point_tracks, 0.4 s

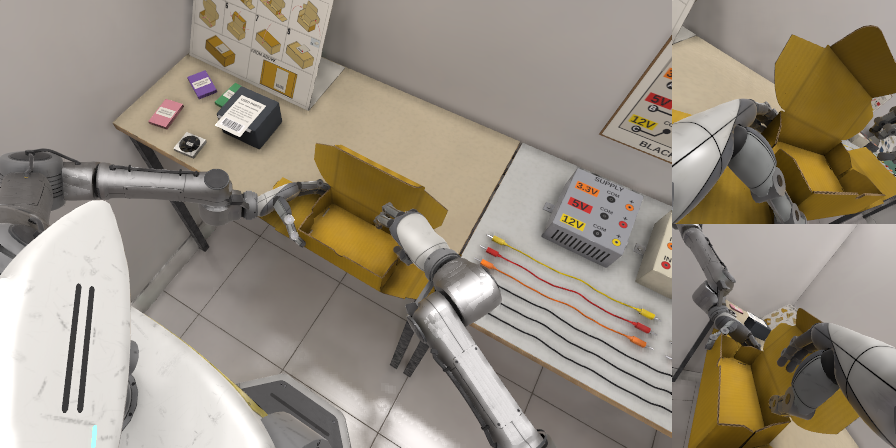R 108 25 915, -20 3 98, -44 -90 -6, 44, tips 14 21 134, 26 81 135, 7 81 135, -11 43 72. L -35 -14 1051, 83 56 1, -51 76 -41, 104, tips 8 21 127, 26 -124 126, 7 -124 128, -10 -124 125. Base. Camera 1751, -2 -48 -88
0: (411.4, 235.5, 0.798)
1: (396.6, 250.4, 0.917)
2: (382.6, 221.3, 0.913)
3: (0.014, 0.021, 0.134)
4: (0.026, 0.081, 0.135)
5: (0.007, 0.081, 0.135)
6: (-0.011, 0.043, 0.072)
10: (275.8, 187.2, 1.050)
11: (304.9, 237.9, 1.026)
12: (333.5, 197.1, 1.076)
13: (0.008, 0.021, 0.127)
14: (0.026, -0.124, 0.126)
15: (0.007, -0.124, 0.128)
16: (-0.010, -0.124, 0.125)
base: (0.000, 0.000, 0.000)

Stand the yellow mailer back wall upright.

0: (451.7, 244.4, 0.778)
1: (434.8, 269.2, 0.891)
2: (412.9, 243.6, 0.894)
5: (0.007, 0.082, 0.135)
10: (275.8, 187.3, 1.050)
11: (304.9, 238.0, 1.026)
12: (333.5, 197.1, 1.077)
13: (-0.004, -0.010, 0.132)
14: (0.026, -0.114, 0.129)
15: (0.007, -0.112, 0.131)
16: (-0.009, -0.111, 0.129)
